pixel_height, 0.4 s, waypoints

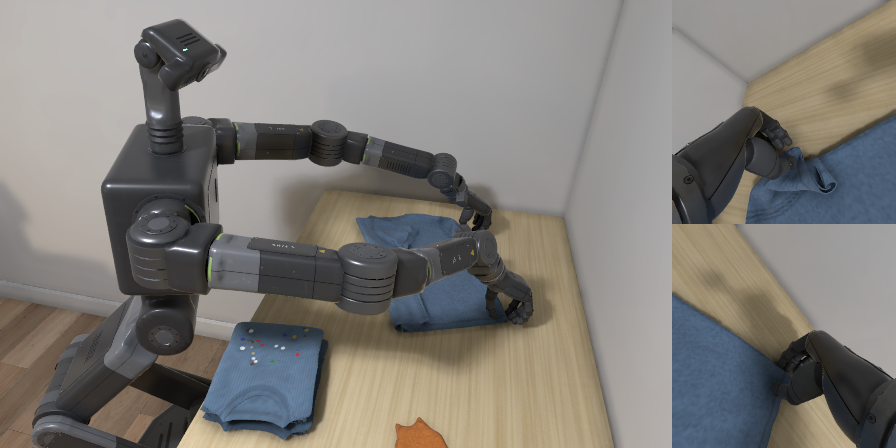R 366 776 849, -2 100 0, 99 2 13, 23, tips 15 25 125, 21 63 126, 4 63 125, -12 64 122, -28 66 109. L 372 776 1163, 0 100 0, -99 0 -14, 17, tips 15 -28 125, 21 -59 126, 4 -62 125, -12 -61 122, -28 -67 110. Base. Camera 791, 0 54 84, 100 1 0

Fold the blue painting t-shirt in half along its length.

R499313013500500500483t500509500i500491500m500492500r500492500l501491500 L470234012500500500483t501492500i500511499m500508500r500510500l500510500 B500500500
